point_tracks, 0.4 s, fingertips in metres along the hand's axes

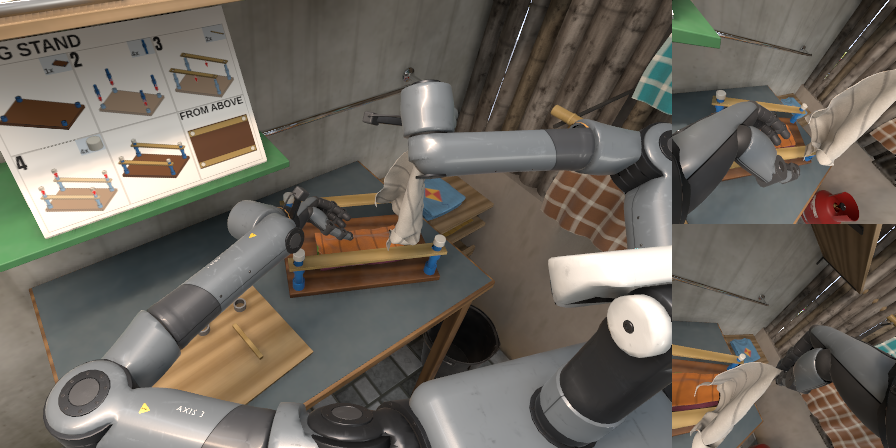R 174 -142 844, 11 56 82, 37 -79 49, 0, tips 15 42 124, 24 52 125, 6 51 125, -13 48 120. L 17 6 915, 83 39 39, 13 55 -83, 41, tips 17 -18 124, 26 -75 125, 6 -75 125, -15 -75 121. Base. Camera 1730, 7 -70 -71
0: (430.3, 98.9, 0.745)
1: (424.7, 152.2, 0.839)
2: (427.5, 144.8, 0.849)
3 thumb: (0.015, 0.042, 0.124)
4 index: (0.024, 0.052, 0.125)
5 middle: (0.006, 0.051, 0.125)
6 ring: (-0.013, 0.048, 0.120)
10: (292.4, 202.0, 0.868)
11: (345.2, 234.1, 0.890)
12: (341.0, 217.9, 0.940)
13 thumb: (0.017, -0.018, 0.124)
14 index: (0.026, -0.075, 0.125)
15 middle: (0.006, -0.075, 0.125)
16 ring: (-0.015, -0.075, 0.121)
base: (0.000, 0.000, 0.000)

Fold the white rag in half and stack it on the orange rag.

0: (431.0, 95.9, 0.750)
1: (424.3, 150.6, 0.842)
2: (429.4, 144.1, 0.850)
3 thumb: (0.022, 0.074, 0.108)
4 index: (0.022, 0.031, 0.116)
5 middle: (0.006, 0.042, 0.119)
6 ring: (-0.012, 0.048, 0.120)
10: (294.2, 201.9, 0.870)
11: (346.5, 233.9, 0.894)
12: (341.8, 217.6, 0.944)
13 thumb: (0.017, -0.018, 0.123)
14 index: (0.027, -0.075, 0.124)
15 middle: (0.006, -0.076, 0.124)
16 ring: (-0.015, -0.075, 0.122)
